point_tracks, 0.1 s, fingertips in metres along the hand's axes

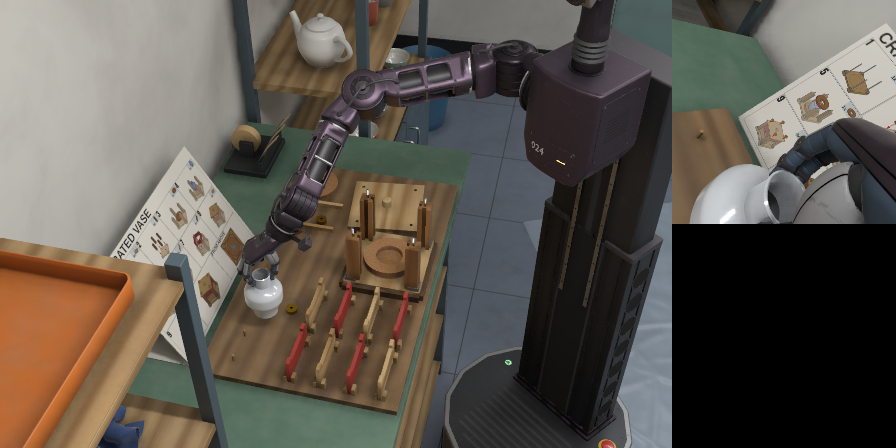R -158 115 1842, 4 75 66, -97 19 -16, 28, tips 12 19 104, 20 60 105, 5 61 105, -8 35 47, -18 35 43. Base. Camera 1468, -4 -74 -67
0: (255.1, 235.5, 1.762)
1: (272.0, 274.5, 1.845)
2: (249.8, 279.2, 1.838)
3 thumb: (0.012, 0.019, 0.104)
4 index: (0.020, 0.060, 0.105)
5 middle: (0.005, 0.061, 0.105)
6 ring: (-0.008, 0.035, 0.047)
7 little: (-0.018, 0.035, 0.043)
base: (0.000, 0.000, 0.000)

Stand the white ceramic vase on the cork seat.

0: (254.9, 235.5, 1.761)
1: (268.4, 275.2, 1.843)
2: (253.0, 278.4, 1.838)
3 thumb: (0.014, 0.041, 0.098)
4 index: (0.019, 0.049, 0.103)
5 middle: (0.005, 0.050, 0.102)
base: (-0.022, -0.010, -0.026)
